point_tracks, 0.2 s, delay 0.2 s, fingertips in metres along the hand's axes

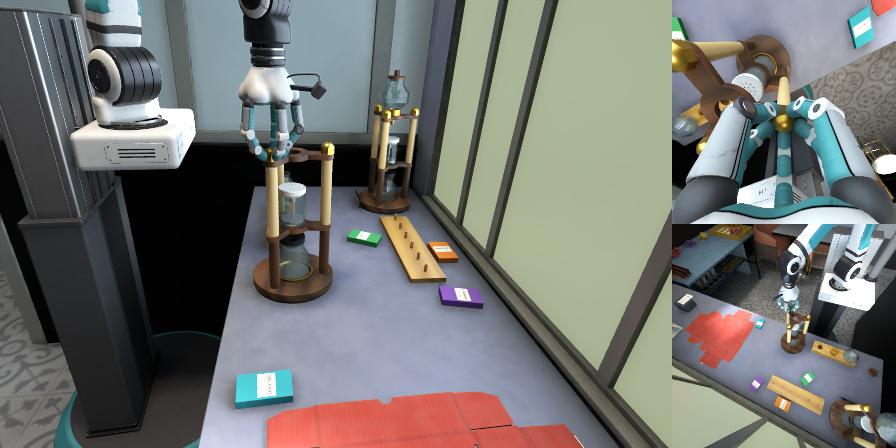R -123 -139 732, -4 90 44, -97 7 -24, 26, tips 0 -21 147, 19 -8 147, 13 16 146, -13 18 147, -21 -5 148. Base. Camera 531, 4 -90 -43
0: (267.9, 82.6, 0.680)
1: (282.3, 149.3, 0.737)
2: (257.7, 149.9, 0.726)
3 thumb: (0.000, -0.021, 0.147)
4 index: (0.019, -0.008, 0.147)
5 middle: (0.013, 0.016, 0.146)
6 ring: (-0.013, 0.018, 0.147)
7 little: (-0.021, -0.005, 0.148)
base: (0.000, 0.000, 0.000)

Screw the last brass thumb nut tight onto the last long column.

0: (267.9, 82.8, 0.680)
1: (285.6, 149.3, 0.740)
2: (254.2, 150.0, 0.726)
3 thumb: (0.000, -0.026, 0.146)
4 index: (0.026, -0.009, 0.146)
5 middle: (0.016, 0.022, 0.147)
6 ring: (-0.016, 0.021, 0.146)
7 little: (-0.025, -0.007, 0.147)
